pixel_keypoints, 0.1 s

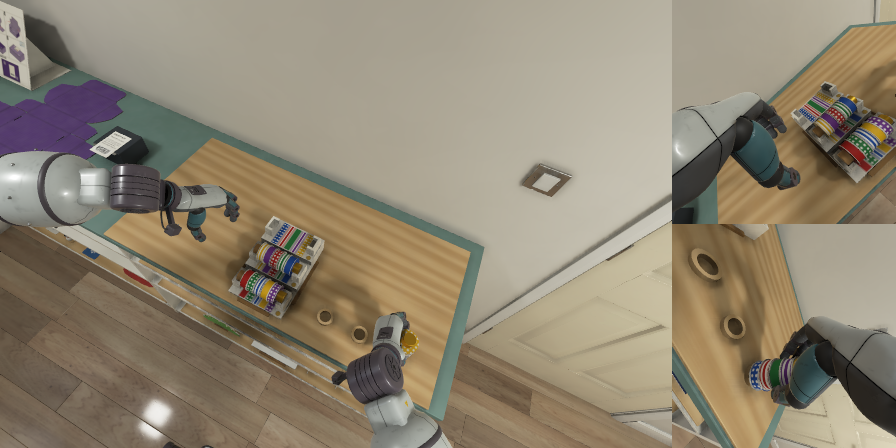R 167 318 840, 45 55 70, 10 -82 57, 51, tips 21 23 153, 30 94 154, 6 94 154. L -315 2 848, -10 56 82, -65 59 -48, 74, tips 22 -11 153, 30 -104 155, 5 -105 155. Base. Camera 944, 10 -56 -82

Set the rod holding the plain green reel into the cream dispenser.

R548657491564695497563662487t503528494i500479496m500489498 Lt500500500i500500500m500500500 B500500500
